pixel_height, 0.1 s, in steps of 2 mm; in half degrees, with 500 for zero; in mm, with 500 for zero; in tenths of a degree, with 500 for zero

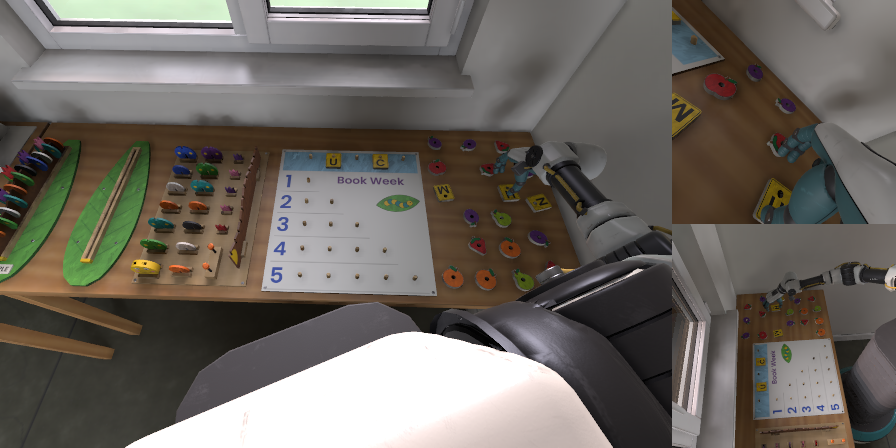R 462 686 523, 1 100 0, -14 0 99, 61, tips 15 9 124, 24 84 125, 6 85 125, -10 40 66, -21 39 60. Base. Camera 1497, 0 87 49, 100 0 0

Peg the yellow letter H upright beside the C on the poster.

R512183401500498500499t500500500i500500500m500500500r500500500l500500500 B500500500
